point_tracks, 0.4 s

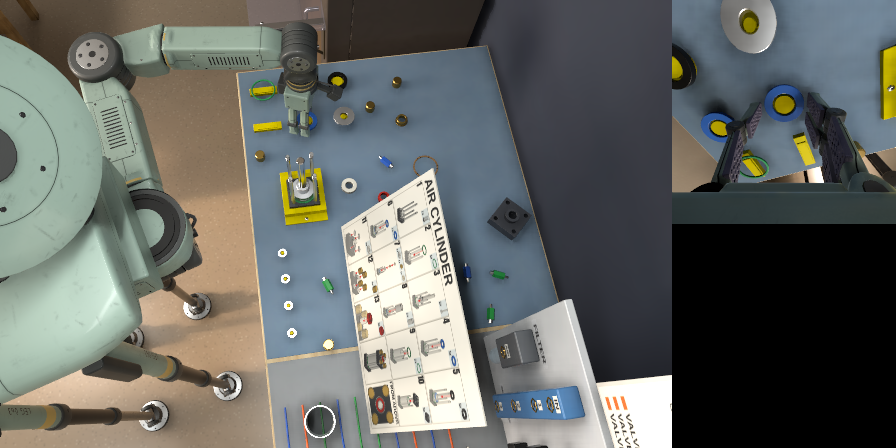R -73 -243 1235, -2 33 94, -24 92 -32, 56. Base. Camera 1938, 2 -33 -95
0: (300.6, 85.9, 1.121)
1: (306.9, 101.6, 1.247)
2: (298.2, 130.2, 1.223)
base: (0.000, 0.000, 0.000)

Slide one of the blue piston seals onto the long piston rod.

0: (300.6, 85.2, 1.118)
1: (306.2, 103.6, 1.241)
2: (299.2, 126.9, 1.222)
